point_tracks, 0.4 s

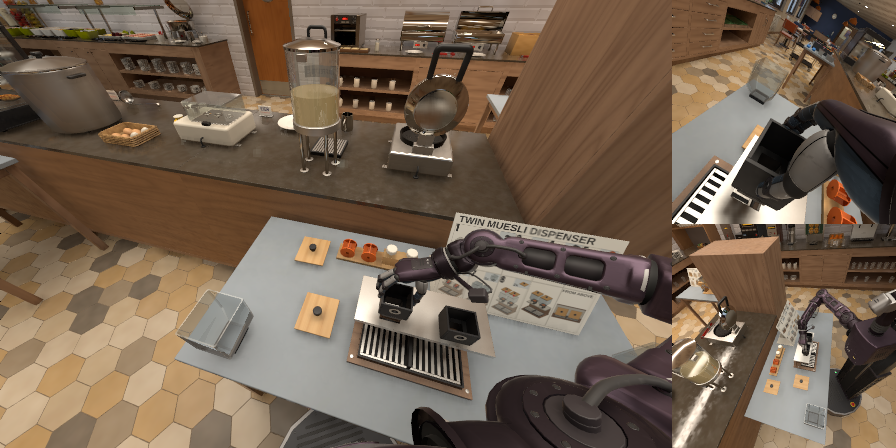R 138 164 502, -21 80 56, -95 -30 7, 60, tips 12 4 105, 20 77 106, 5 76 105, -8 36 47, -18 35 43. Base. Head -14 46. Camera 713, 0 -70 -72
0: (419.0, 257.6, 0.435)
1: (414.0, 301.7, 0.499)
2: (379.3, 290.2, 0.505)
3: (0.012, 0.004, 0.105)
4: (0.020, 0.077, 0.106)
5: (0.005, 0.076, 0.105)
6: (-0.008, 0.036, 0.047)
7: (-0.018, 0.035, 0.043)
base: (0.000, 0.000, 0.000)
head: (-0.251, 0.799)

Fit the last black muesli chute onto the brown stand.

0: (417.8, 259.2, 0.443)
1: (410.0, 302.3, 0.506)
2: (381.9, 292.7, 0.511)
3: (0.016, 0.051, 0.091)
4: (0.018, 0.052, 0.104)
5: (0.005, 0.051, 0.100)
6: (-0.009, 0.035, 0.047)
head: (-0.248, 0.798)
